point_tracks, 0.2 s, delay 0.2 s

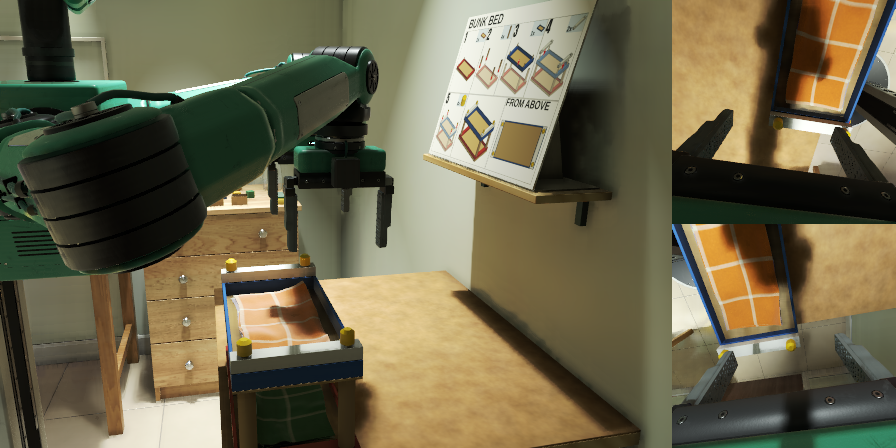R 2 20 735, -2 97 26, 97 -4 22, 110. L -43 -31 929, -2 96 26, -97 4 -22, 110. Base. Camera 518, 0 -96 -26
0: (338.7, 147.4, 0.704)
1: (287.9, 240.4, 0.720)
2: (383.4, 236.2, 0.749)
10: (309.7, 132.0, 0.898)
11: (270.4, 205.5, 0.915)
12: (346.7, 203.0, 0.944)
base: (0.000, 0.000, 0.000)

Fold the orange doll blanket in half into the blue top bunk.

0: (336.5, 141.5, 0.698)
1: (286.4, 235.9, 0.715)
2: (382.8, 230.8, 0.743)
10: (306.4, 127.4, 0.897)
11: (268.4, 201.6, 0.915)
12: (344.7, 197.9, 0.944)
